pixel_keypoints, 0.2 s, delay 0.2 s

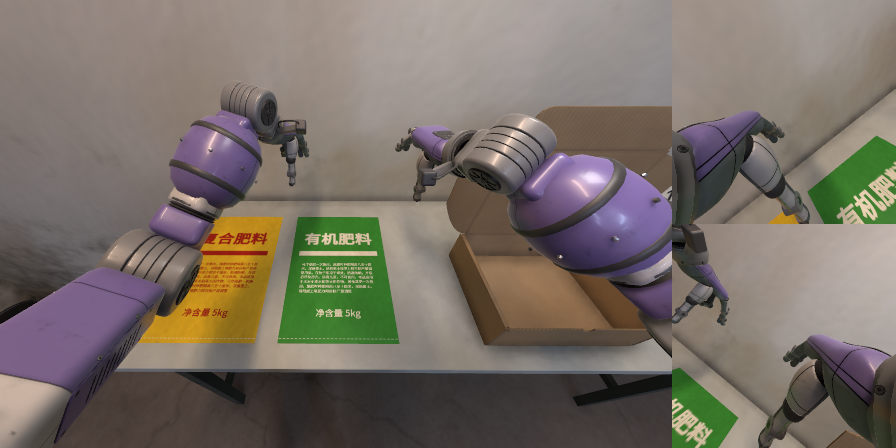R 153 -111 495, -7 33 94, -16 -94 32, 96, tips 15 -12 123, 24 105 124, 6 106 125, -10 40 67. L -97 -147 611, 8 65 76, -15 76 -63, 96, tips 15 12 123, 23 -106 124, 6 -106 125, -10 -40 66. Base. Head 0 46. Camera 1385, 0 -70 -72

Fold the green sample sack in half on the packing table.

R600358500t500500500i499500500m500500500r500500500 L445392534448474542461428531t500500500i499500500m500500500r500500500 B500500500
